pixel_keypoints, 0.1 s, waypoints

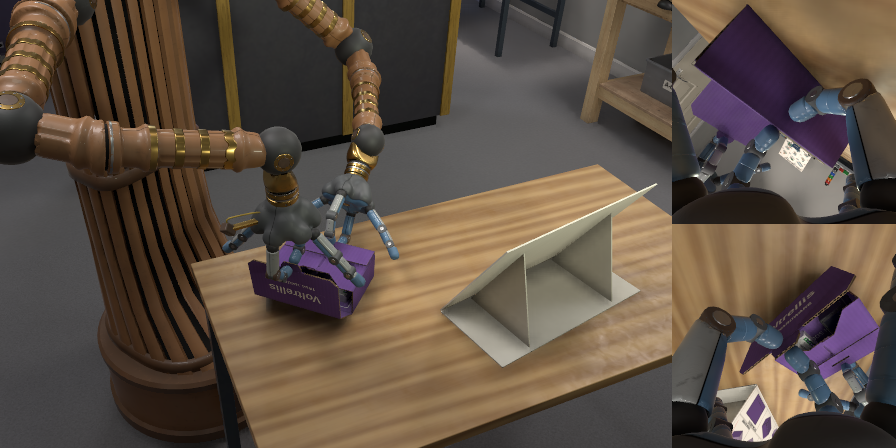R -89 88 1330, 4 76 65, 38 -61 69, 11, tips 0 -16 163, 140 0 162, 0 15 163, -145 0 158. L -9 53 1546, -31 90 -30, 21 37 90, 24, tips 0 21 162, 146 0 158, 0 -22 163, -146 0 157. Base. Camera 1010, 0 -81 -59

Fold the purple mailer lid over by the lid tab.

R449498499452571502457559498t500505500i505500495m500495500r499500499 L511468502496541499493534507t500497500i500500500m502527479r500500500 B500500500
